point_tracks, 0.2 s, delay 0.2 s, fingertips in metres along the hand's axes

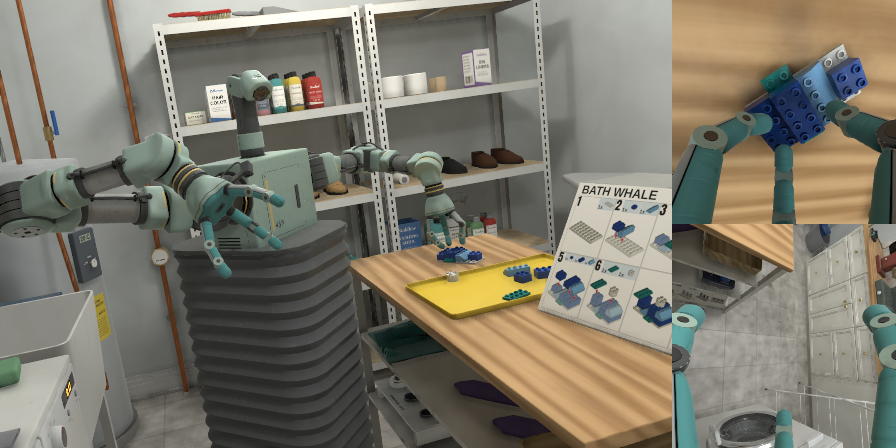R -128 24 987, 76 59 -26, -23 -13 -96, 142, tips 0 -82 147, 71 41 147, -71 41 147. L 344 55 1810, 26 96 7, 71 -14 -69, 45, tips 0 49 147, 19 -10 147, -18 -11 147. Base. Camera 501, -13 -97 -19
0: (207.5, 196.1, 1.018)
1: (274.2, 242.3, 1.065)
2: (239.7, 231.8, 0.909)
3 thumb: (0.000, -0.082, 0.147)
4 index: (0.071, 0.041, 0.147)
5 middle: (-0.071, 0.041, 0.147)
10: (437.2, 203.3, 1.801)
11: (456.0, 239.7, 1.788)
12: (438.2, 242.3, 1.832)
13 thumb: (0.000, 0.049, 0.147)
14 index: (0.019, -0.010, 0.147)
15 middle: (-0.018, -0.011, 0.147)
base: (0.000, 0.000, 0.000)

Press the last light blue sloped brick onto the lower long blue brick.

0: (207.4, 196.1, 1.019)
1: (274.2, 242.3, 1.065)
2: (239.6, 231.8, 0.909)
10: (445.7, 197.0, 1.762)
11: (469.4, 233.2, 1.727)
12: (444.5, 238.0, 1.800)
13 thumb: (0.000, 0.046, 0.147)
14 index: (0.040, -0.023, 0.147)
15 middle: (-0.039, -0.023, 0.147)
